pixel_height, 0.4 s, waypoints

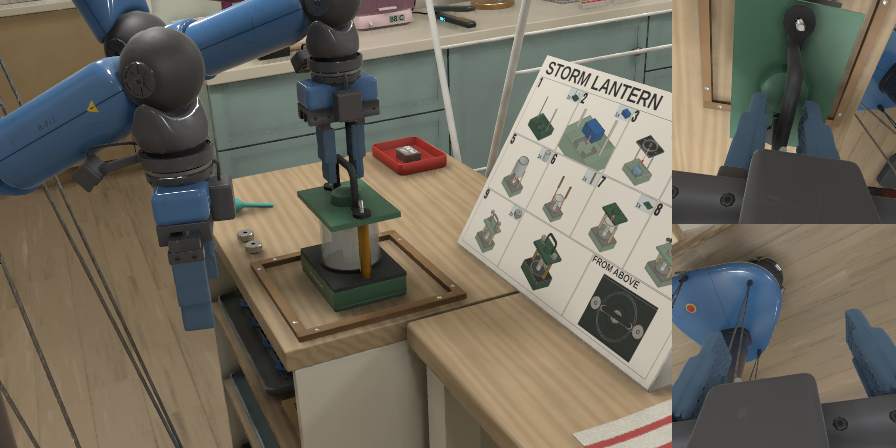R -165 379 720, 1 100 0, 10 0 -99, 94. L -20 371 1023, -1 100 0, -94 -1 -34, 27. Base. Camera 539, -3 40 92, 100 8 0

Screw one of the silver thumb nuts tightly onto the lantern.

R200290160 L338146198500500499500 B500500500
